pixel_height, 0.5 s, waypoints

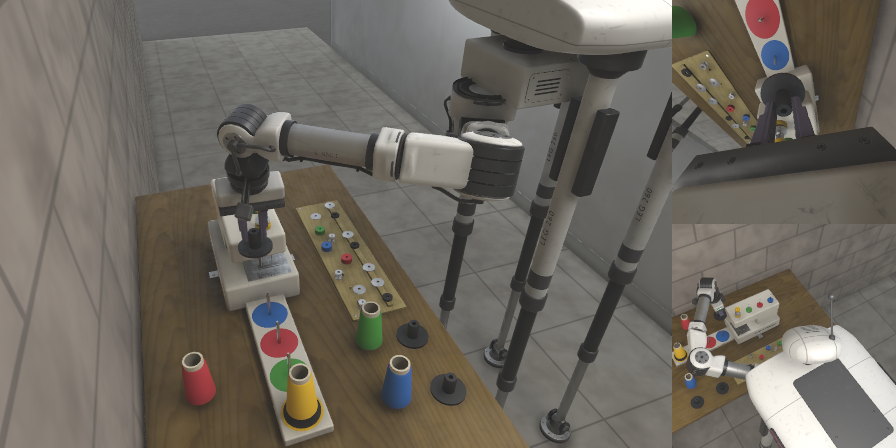R -150 542 731, -5 98 17, -96 0 -27, 22. Base. Camera 775, 0 58 81, 100 0 0

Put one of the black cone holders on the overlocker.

R260279120500494500478 B500500500
